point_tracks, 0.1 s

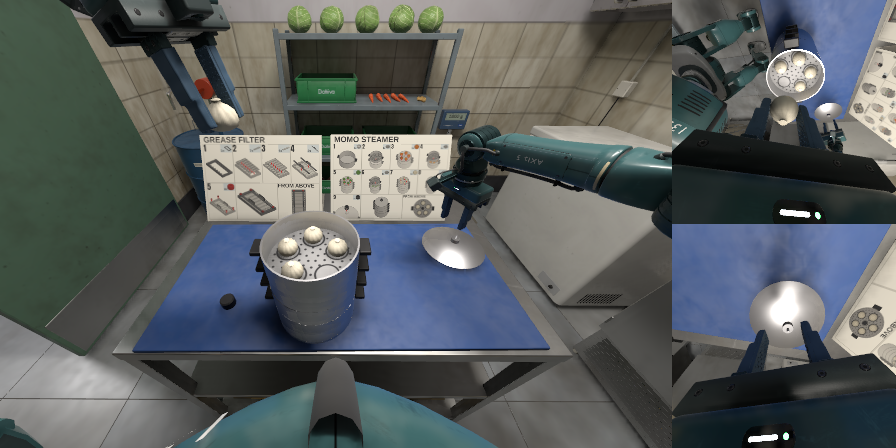R 317 -14 604, 11 73 67, -45 -57 69, 46. L -139 -131 266, 28 79 54, 36 -61 71, 36. Base. Head 0 40. Camera 526, 0 -77 -64
0: (465.2, 179.4, 0.523)
1: (462.8, 224.9, 0.581)
2: (442.9, 211.3, 0.626)
10: (142.8, -29.2, 0.201)
11: (233.8, 106.8, 0.286)
12: (199.0, 119.2, 0.246)
base: (0.000, 0.000, 0.000)
head: (-0.001, 0.698)

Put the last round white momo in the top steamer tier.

0: (470.4, 186.7, 0.552)
1: (468.3, 228.9, 0.611)
2: (448.6, 215.8, 0.656)
10: (165.0, -96.0, 0.175)
11: (255.8, 76.9, 0.253)
12: (215.9, 84.0, 0.219)
